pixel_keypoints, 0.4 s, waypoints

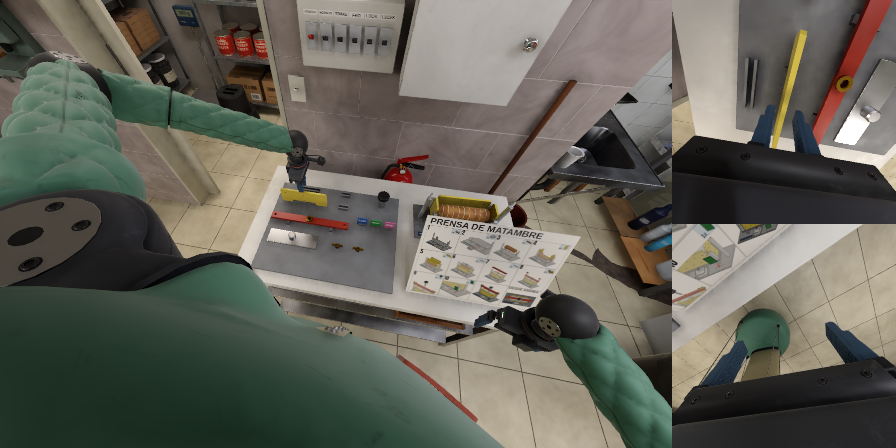R 437 291 635, 0 54 84, 88 40 -26, 110. L -136 -152 969, 0 53 85, -19 83 -52, 26. Base. Head 29 57. Camera 855, 0 -54 -84

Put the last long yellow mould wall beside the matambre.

R695651500638644500690683501 L463420536465458533468445532 B500500500
